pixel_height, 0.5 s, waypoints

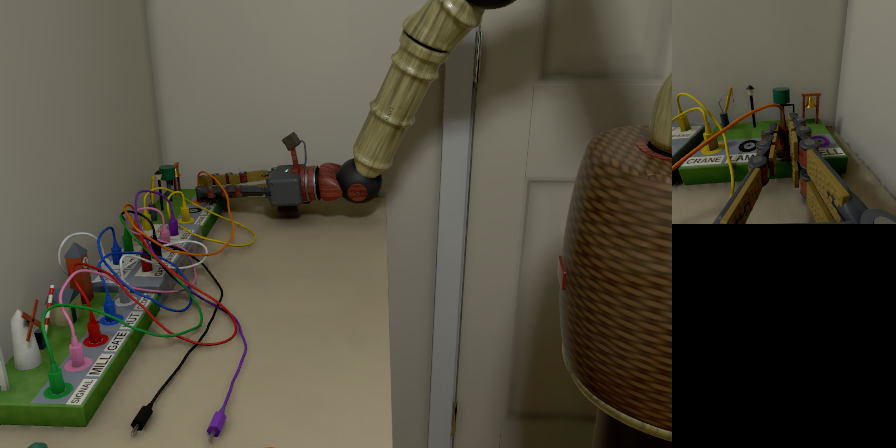R -238 383 1161, -99 8 12, 12 -1 99, 11. Base. Camera 433, 0 36 93, 100 1 0

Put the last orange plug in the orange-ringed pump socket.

R208187052500500501510 B501500500
